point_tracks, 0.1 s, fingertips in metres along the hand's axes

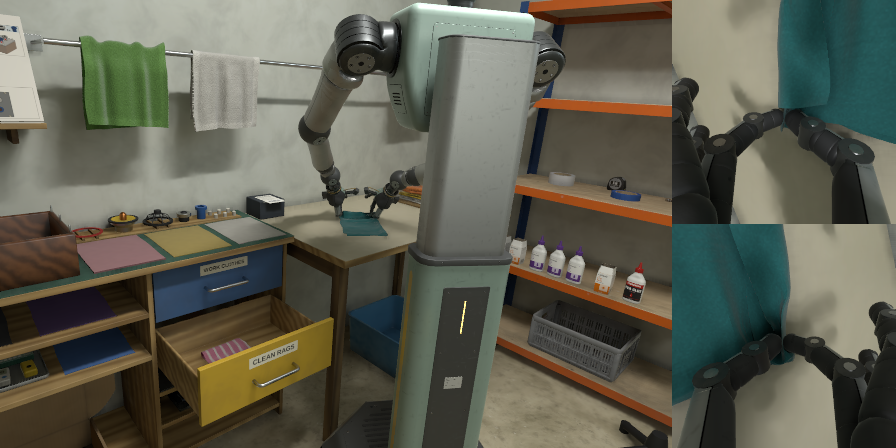R 153 -51 1895, -39 50 77, 3 -83 56, 0, tips 0 -11 143, 23 78 145, 0 7 144, -23 78 145. L 17 -56 1893, 16 55 82, -3 83 -55, 0, tips 0 10 144, 23 -78 145, 0 -7 145, -23 -78 145. Base. Camera 1286, 6 -96 -29
0: (384.6, 195.5, 1.802)
1: (371.1, 213.0, 1.889)
2: (371.0, 209.1, 1.900)
3 thumb: (0.000, -0.011, 0.143)
4 index: (0.023, 0.078, 0.145)
5 middle: (0.000, 0.007, 0.144)
6 ring: (-0.023, 0.078, 0.145)
10: (334.3, 192.7, 1.795)
11: (338.9, 211.8, 1.887)
12: (339.1, 207.9, 1.898)
13 thumb: (0.000, 0.010, 0.144)
14 index: (0.023, -0.078, 0.145)
15 middle: (0.000, -0.007, 0.145)
16 ring: (-0.023, -0.078, 0.145)
base: (0.000, 0.000, 0.000)

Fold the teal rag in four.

0: (384.6, 195.6, 1.807)
1: (371.1, 213.0, 1.894)
2: (371.1, 209.2, 1.905)
3 thumb: (0.000, 0.002, 0.137)
5 middle: (0.000, -0.012, 0.134)
6 ring: (-0.023, 0.077, 0.145)
10: (334.4, 192.9, 1.800)
11: (338.9, 211.9, 1.893)
12: (339.0, 208.0, 1.904)
13 thumb: (0.000, 0.006, 0.141)
15 middle: (0.000, 0.002, 0.141)
